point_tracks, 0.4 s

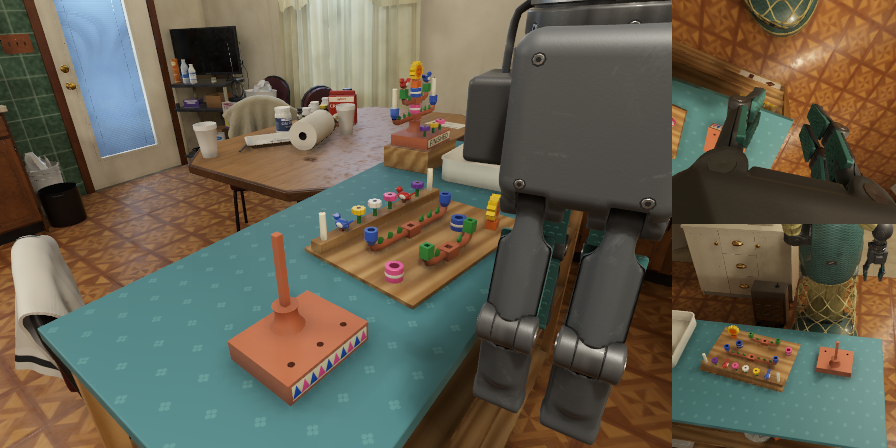R 109 60 212, 5 90 44, -56 39 -73, 57. Camera 436, -5 -90 -44
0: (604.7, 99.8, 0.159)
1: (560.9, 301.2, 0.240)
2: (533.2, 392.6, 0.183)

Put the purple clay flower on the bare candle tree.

0: (535.8, 76.0, 0.229)
1: (517.0, 231.3, 0.314)
2: (488.2, 279.3, 0.268)
